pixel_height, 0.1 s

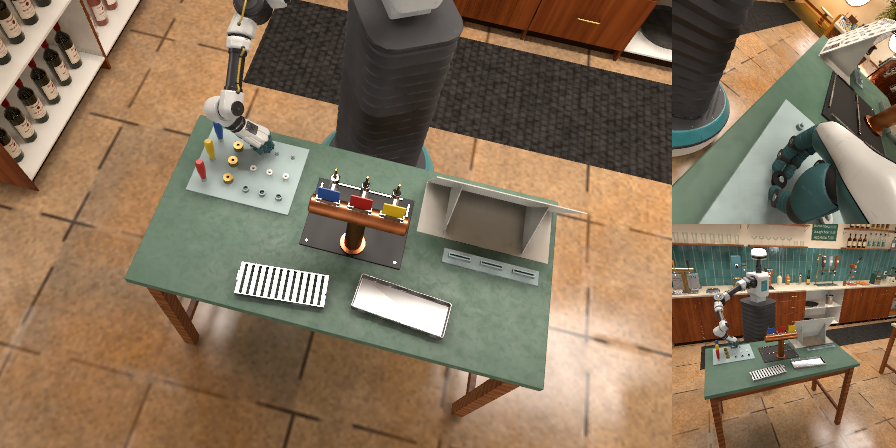R -160 1536 1058, 4 100 0, 99 -4 -16, 14, tips 15 32 124, 24 62 125, 7 61 125, -10 40 64, -21 39 57. Base. Camera 1552, 5 89 45, 100 -6 0

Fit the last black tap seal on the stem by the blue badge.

R259144037500500500486t500505499i500497499m500497499r500500497l501500498 B500500500
